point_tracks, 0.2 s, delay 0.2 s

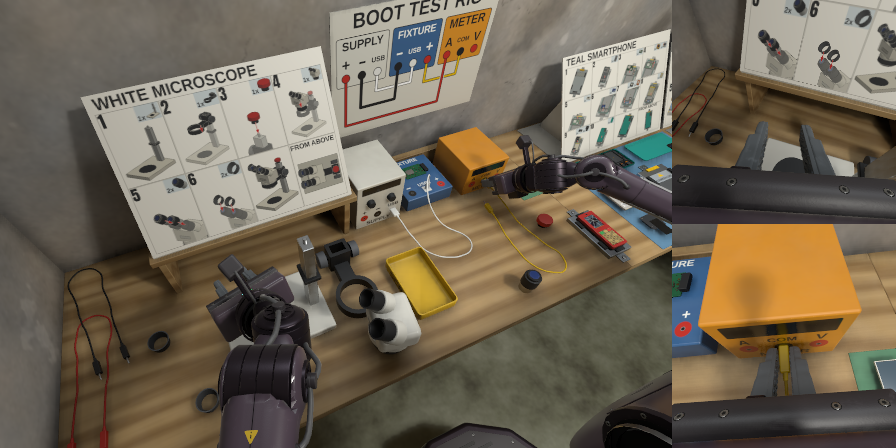R 417 -114 1016, -26 -5 96, 92 -30 24, 12. L -172 95 622, -52 -21 83, 80 -47 38, 34. Base. Camera 762, -1 -64 -77
0: (521.1, 177.9, 0.901)
1: (483.4, 182.7, 1.012)
2: (493.2, 179.4, 1.020)
10: (256.3, 308.3, 0.523)
11: (246.0, 271.4, 0.633)
12: (216.7, 288.6, 0.612)
base: (0.000, 0.000, 0.000)

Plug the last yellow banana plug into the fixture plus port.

0: (522.4, 177.7, 0.896)
1: (482.5, 183.3, 1.007)
2: (496.1, 178.7, 1.017)
